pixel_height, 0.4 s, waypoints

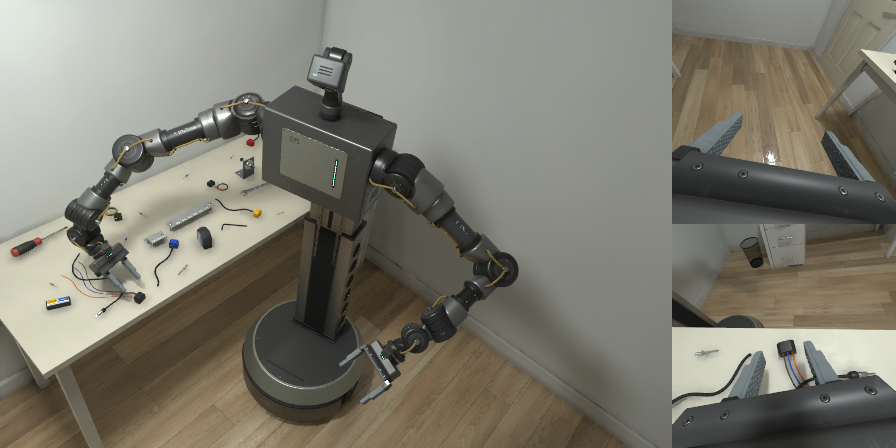R -510 1333 1096, 66 68 -33, -45 1 -89, 54. L 205 1282 761, -74 55 -38, -47 -3 88, 110. Base. Camera 1404, 8 67 74, 99 -12 0

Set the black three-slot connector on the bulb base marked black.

R137295018497495495500 L353381122
